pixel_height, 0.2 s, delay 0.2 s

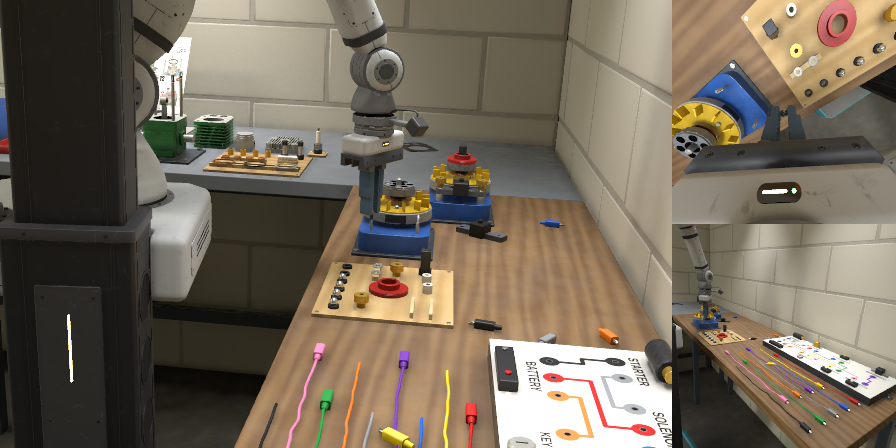R 71 378 1390, 0 100 0, -61 0 -79, 11. Base. Camera 473, 1 28 96, 100 -4 0

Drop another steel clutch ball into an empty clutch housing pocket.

R393171135501507500498 B500500500
